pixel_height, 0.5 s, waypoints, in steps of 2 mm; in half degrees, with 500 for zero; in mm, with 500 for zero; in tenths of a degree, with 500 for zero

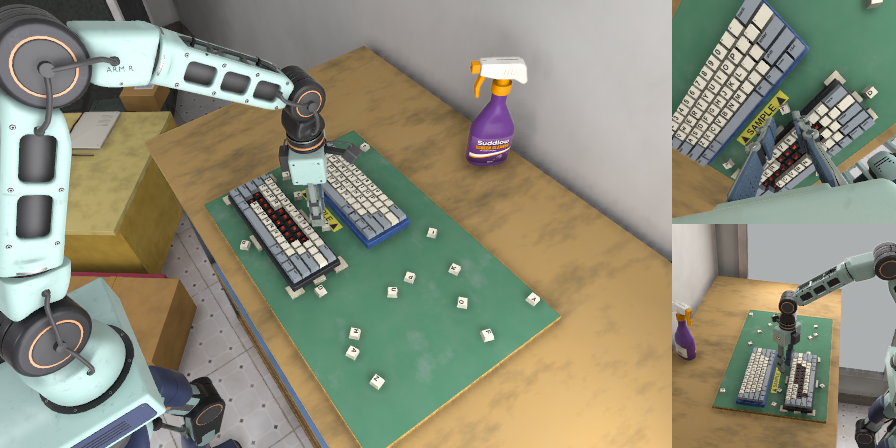R -96 720 629, 0 100 1, 1 1 -100, 30. Base. Camera 1754, -6 77 63, 100 8 0

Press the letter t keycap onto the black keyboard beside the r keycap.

R324218505500485499500 B500500500
